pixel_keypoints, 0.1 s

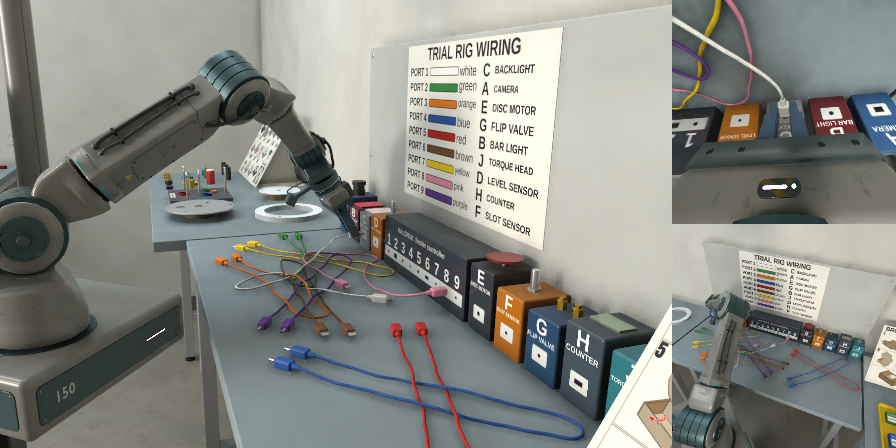R 38 17 1365, 46 81 37, -31 -24 92, 15. Base. Camera 1237, 0 -97 -24

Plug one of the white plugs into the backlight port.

R494447501519511506516508496
